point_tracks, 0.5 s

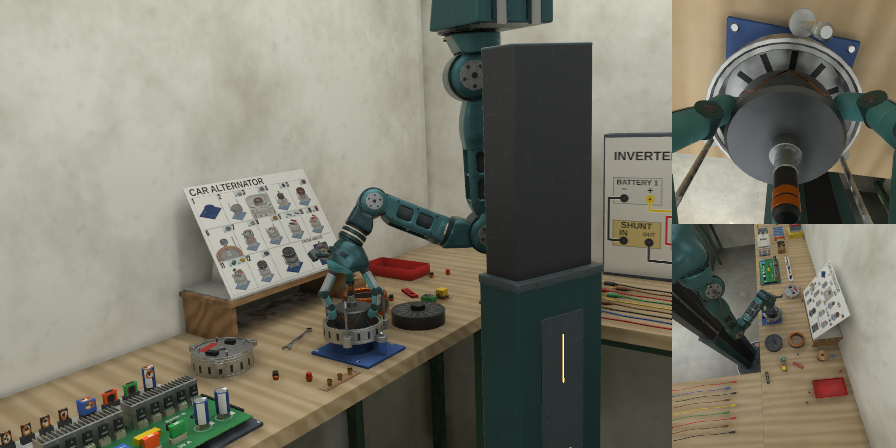R 35 191 1485, 7 98 18, 87 -15 47, 79, tips 0 -47 151, 42 24 152, -42 24 152. Base. Camera 552, -6 -98 -18
0: (347.0, 256.3, 1.463)
1: (331.2, 312.9, 1.462)
2: (369.3, 303.7, 1.508)
3: (0.000, -0.047, 0.151)
4: (0.042, 0.024, 0.152)
5: (-0.042, 0.024, 0.152)
base: (0.000, 0.000, 0.000)

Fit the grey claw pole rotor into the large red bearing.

0: (347.0, 256.7, 1.464)
1: (332.9, 313.0, 1.464)
2: (367.8, 304.6, 1.506)
4: (0.043, 0.024, 0.152)
5: (-0.043, 0.024, 0.153)
base: (0.000, 0.000, 0.001)
